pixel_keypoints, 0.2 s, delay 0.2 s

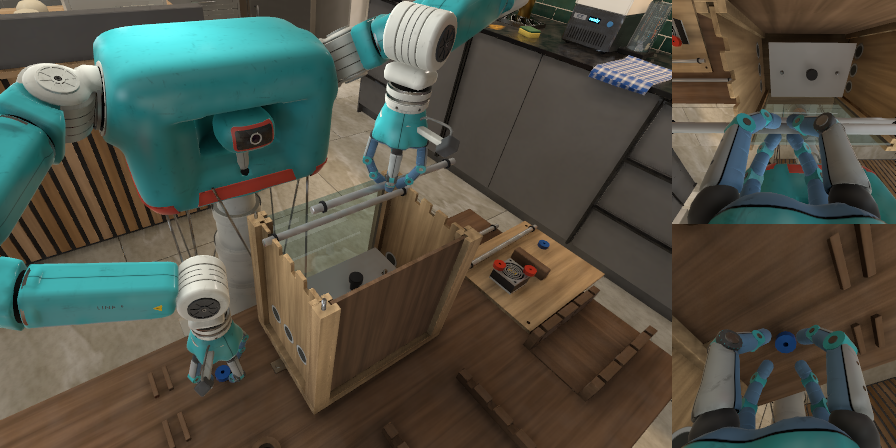R -198 248 660, -7 75 66, -76 -46 45, 42, tips 0 -28 123, 27 0 123, 0 28 123, -27 0 123. L 87 -70 603, -7 75 66, -19 64 -74, 13, tips 0 13 122, 14 0 122, 0 -13 122, -13 0 122. Base. Camera 650, 7 -75 -66

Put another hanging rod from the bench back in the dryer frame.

R376652500399729498374692502t500500500i500500500m500501499r500500500 L535370462523479475525468459t500485491i481500489m500520488r519501488 B500500500
